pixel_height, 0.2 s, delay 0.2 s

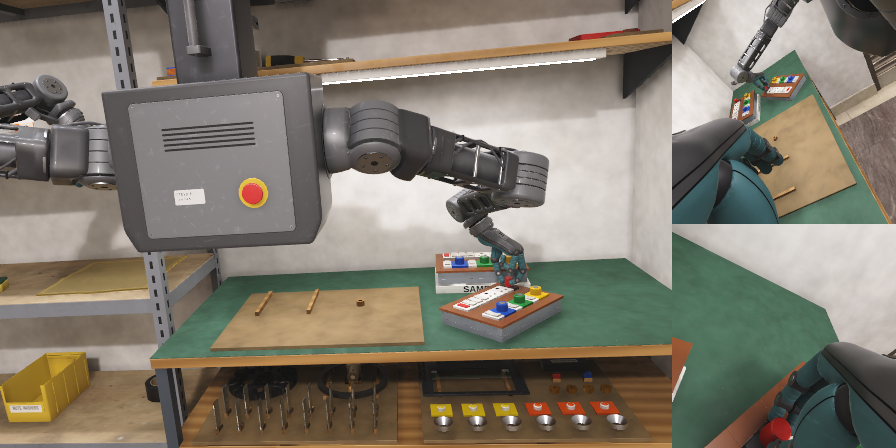R 406 469 1362, 0 100 -1, 85 0 -53, 13, tips 14 32 124, 24 61 126, 6 58 125, -10 44 55. L -538 119 1257, -1 100 2, -100 -1 -6, 96, tips 15 12 123, 21 -106 124, 4 -106 125, -13 -107 122. Base. Camera 538, -2 21 98, 100 8 0

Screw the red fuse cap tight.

R507277070500500500506t500496500i500503500m500504500r500500500 L105179419t500500500r500501500
